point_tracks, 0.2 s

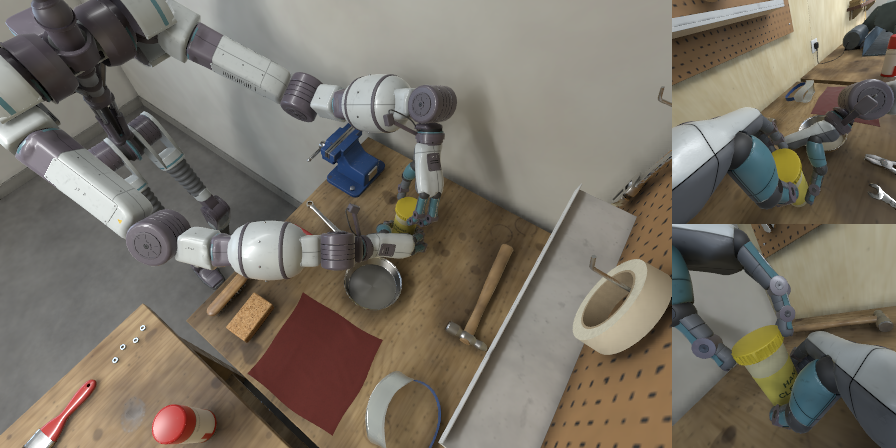R 190 15 987, 34 -30 89, 91 34 -24, 51, tips 22 22 153, 29 92 154, 6 95 154. L 184 -44 893, -21 57 79, -31 -81 50, 58, tips 21 -20 153, 31 -98 155, 5 -99 154. Camera 1812, -3 -52 -86
0: (394.5, 243.5, 0.880)
1: (390.7, 224.1, 0.995)
2: (414.7, 232.6, 0.978)
3: (0.022, 0.022, 0.153)
4: (0.029, 0.092, 0.154)
5: (0.006, 0.095, 0.154)
10: (427.0, 173.3, 0.798)
11: (401.1, 193.9, 0.912)
12: (413.7, 217.9, 0.873)
13: (0.021, -0.020, 0.153)
14: (0.031, -0.098, 0.155)
15: (0.005, -0.099, 0.154)

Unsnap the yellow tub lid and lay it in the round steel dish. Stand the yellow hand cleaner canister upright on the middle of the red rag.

0: (394.2, 244.6, 0.885)
1: (392.9, 226.1, 0.998)
2: (411.8, 232.8, 0.985)
3: (0.025, 0.066, 0.139)
4: (0.029, 0.063, 0.146)
5: (0.007, 0.079, 0.150)
10: (428.2, 169.2, 0.786)
11: (403.0, 192.9, 0.897)
12: (413.4, 212.5, 0.865)
13: (0.025, -0.063, 0.141)
14: (0.030, -0.068, 0.148)
15: (0.006, -0.081, 0.150)
